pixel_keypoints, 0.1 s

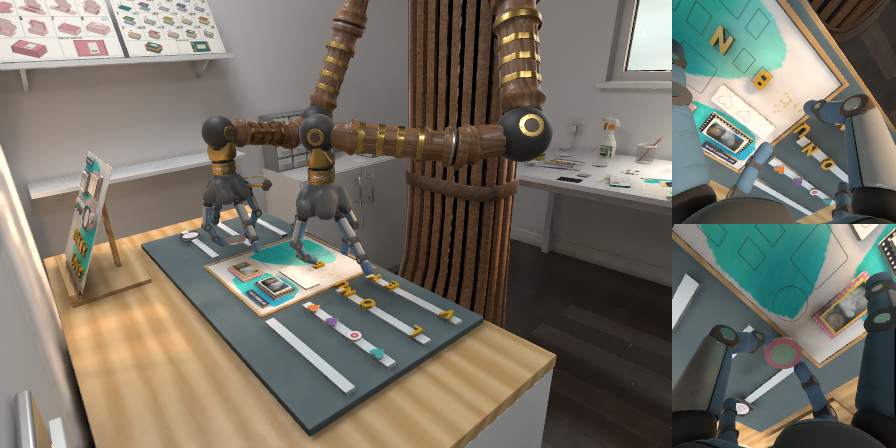R -277 34 1155, 6 93 36, -80 26 -55, 52, tips 0 -36 179, 134 0 167, 0 36 179, -134 0 167. L -21 73 993, 6 93 36, 79 -26 55, 70, tips 0 51 179, 146 0 157, 0 -38 170, -146 0 158. Base. Camera 505, -6 -93 -36

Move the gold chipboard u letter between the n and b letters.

R396455496413512493392521500t500503499i501500500m500497499r500500500 L491477487506543483483556493t500488492i500500500m500511493r500500500 B500500500
